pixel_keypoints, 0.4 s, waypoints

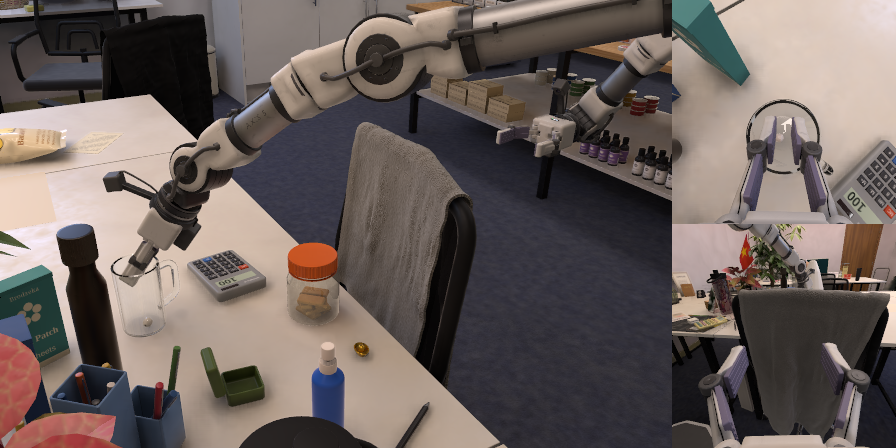R 356 -156 1234, -78 28 -56, -63 -36 69, 78. L -311 71 983, -57 69 44, 14 -45 88, 17. Camera 617, 0 -89 -46

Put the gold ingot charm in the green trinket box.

R717360500 L333486500
